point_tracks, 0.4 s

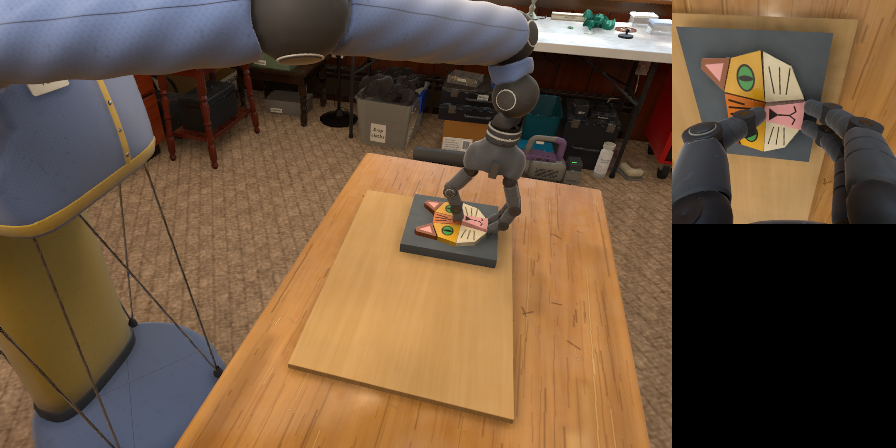R 290 -14 983, -8 79 60, 95 24 -19, 48, tips 0 -35 176, 15 35 178, -15 35 178. Base. Camera 1393, 0 -81 -58
0: (491.4, 165.9, 0.911)
1: (458.9, 212.4, 0.989)
2: (492.0, 220.1, 0.977)
3: (0.000, -0.035, 0.176)
4: (0.015, 0.035, 0.178)
5: (-0.015, 0.035, 0.178)
base: (0.000, 0.000, 0.000)

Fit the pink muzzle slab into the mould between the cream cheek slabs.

0: (491.4, 166.0, 0.911)
1: (457.8, 212.3, 0.990)
2: (493.2, 220.4, 0.976)
3: (0.000, -0.039, 0.177)
4: (0.015, 0.038, 0.178)
5: (-0.015, 0.038, 0.178)
